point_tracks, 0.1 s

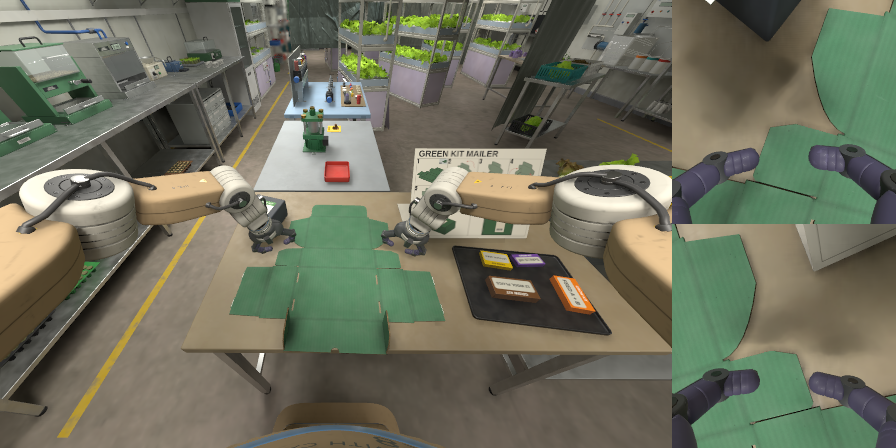R 197 78 709, -7 46 89, 90 41 -14, 36, tips 0 -26 130, 0 27 131. L -182 72 717, 9 46 88, 92 -38 11, 36, tips 0 27 130, 0 -26 131. Base. Head 0 44. Camera 595, 0 -72 -70
0: (411.4, 231.5, 0.602)
1: (388.9, 243.7, 0.713)
2: (405.6, 251.3, 0.705)
3: (0.000, -0.026, 0.130)
4: (0.000, 0.027, 0.131)
10: (264.3, 229.2, 0.611)
11: (286.5, 242.0, 0.720)
12: (269.8, 249.0, 0.714)
13: (0.000, 0.027, 0.130)
14: (0.000, -0.026, 0.131)
base: (0.000, 0.000, 0.000)
head: (0.001, 0.769)

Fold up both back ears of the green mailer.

0: (409.3, 237.5, 0.619)
1: (387.7, 248.6, 0.729)
2: (403.9, 256.1, 0.721)
3: (0.000, -0.027, 0.131)
4: (0.000, 0.026, 0.131)
10: (266.1, 234.9, 0.628)
11: (287.6, 246.6, 0.736)
12: (271.3, 253.4, 0.731)
14: (0.000, -0.027, 0.131)
head: (-0.002, 0.768)
